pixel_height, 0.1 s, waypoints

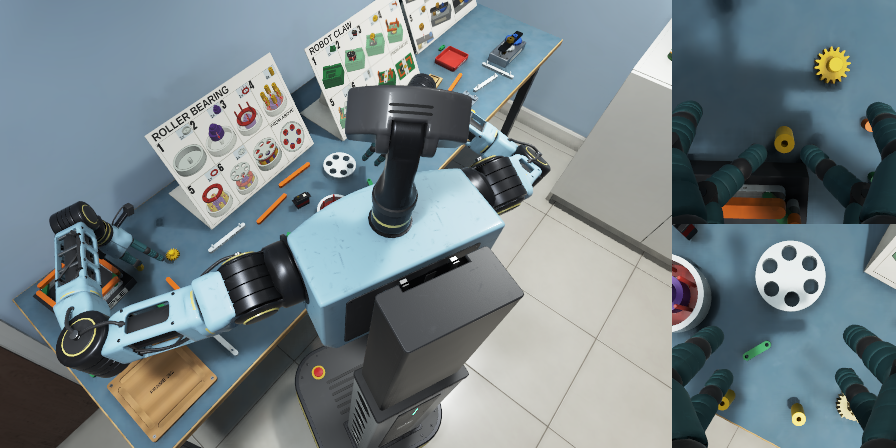R 108 900 843, -40 91 9, 21 -1 98, 84, tips 19 -50 131, 19 50 131, -19 49 131, -19 -49 131. L -504 968 545, 14 96 22, 85 -1 -52, 112, tips 19 66 131, 19 -66 131, -19 -21 131, -19 21 131. Base. Camera 1030, 0 84 54, 100 0 0

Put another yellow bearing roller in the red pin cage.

R374145130500499500501t500500500i500500500m500501500r500500500 L135251061500502501500i500500500m500499499r500501499 B500500500
